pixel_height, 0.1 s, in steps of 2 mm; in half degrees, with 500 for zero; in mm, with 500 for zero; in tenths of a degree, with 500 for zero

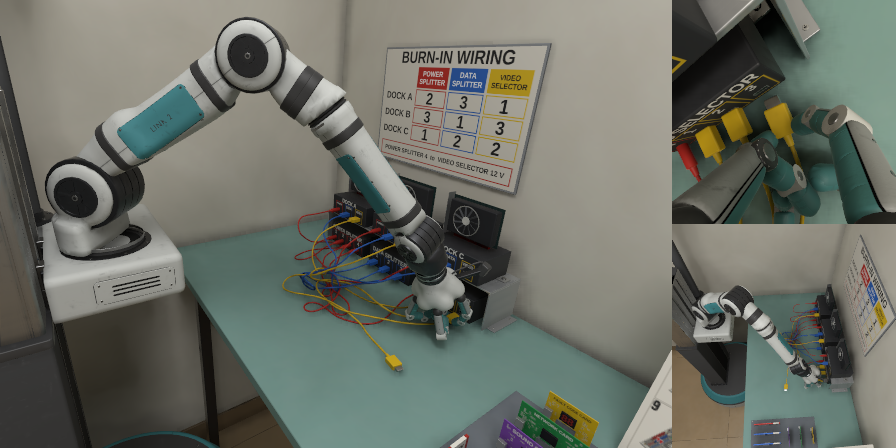R 272 482 712, 43 85 30, -68 52 -51, 39, tips 0 28 99, 18 -1 145, 16 22 108, -16 22 108, -13 -4 145. Base. Camera 1305, 2 36 93, 100 -6 0

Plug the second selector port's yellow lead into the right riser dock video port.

R448315412497493499499t500499500i482500490m500500500r500500500l518502488 B500500500
